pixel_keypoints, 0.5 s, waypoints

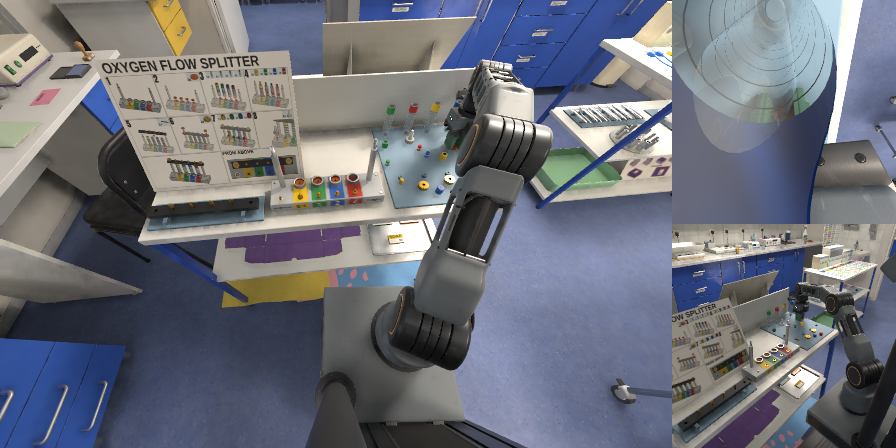R 374 -257 709, 0 52 86, 99 -10 6, 21. Base. Camera 495, 0 -52 -86

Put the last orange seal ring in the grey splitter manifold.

R633298401607362414616360418 B500500500
